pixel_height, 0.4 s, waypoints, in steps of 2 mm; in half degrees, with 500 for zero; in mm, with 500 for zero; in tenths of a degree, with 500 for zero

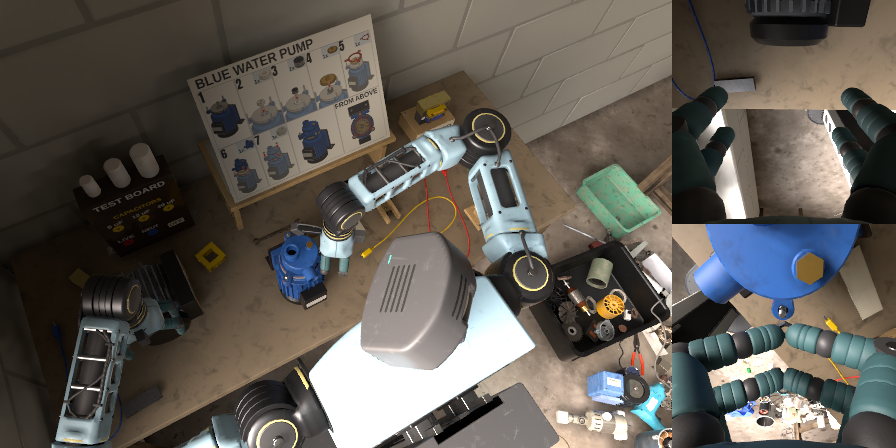R 39 1012 433, 0 100 0, 10 0 100, 0, tips 19 -7 108, 19 9 110, -19 5 107, -19 -6 108. L -313 986 255, 0 100 0, 88 0 48, 86, tips 19 51 131, 19 -51 131, -19 -51 131, -19 51 132. Base. Camera 2009, 3 89 45, 100 -4 0

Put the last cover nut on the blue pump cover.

R333258493499501501499t500504497i500492495m500496497r500504497 L151333511500500500501t501499500i500500500m500499500r500501500 B500500500
